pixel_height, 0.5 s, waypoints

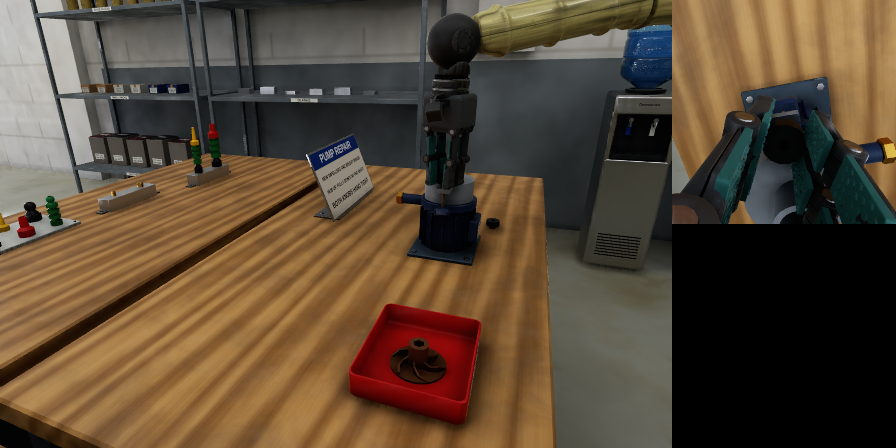R 199 215 784, 0 100 0, -63 0 77, 26. Camera 390, -1 36 93, 100 3 0

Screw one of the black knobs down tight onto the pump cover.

R444174175501429500512
